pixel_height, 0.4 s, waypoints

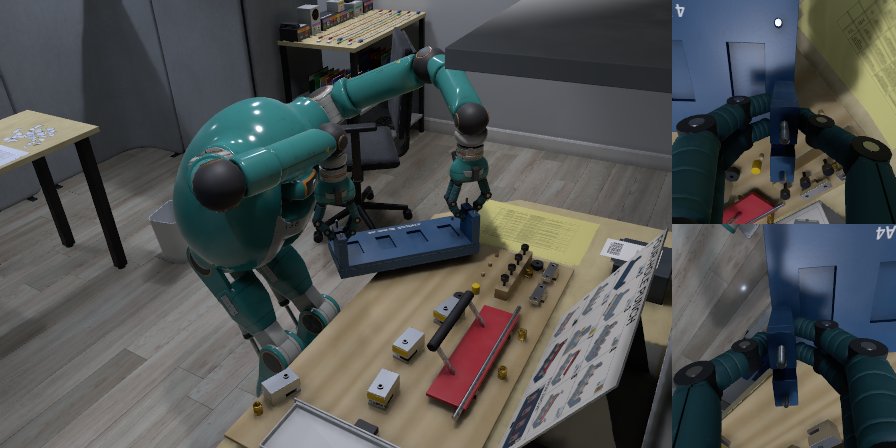R -47 729 1163, 0 100 0, 98 0 20, 13, tips 0 -17 145, 12 13 147, -12 14 147. L 262 732 1230, 0 100 0, 98 0 20, 14, tips 0 15 145, 12 -15 146, -12 -15 146. Base. Camera 852, -4 52 86, 100 7 0

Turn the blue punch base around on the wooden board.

R351246128500461500487t500532482i500475487m500475487 L460202125501461500486t500469482i500526487m500524489 B500500500
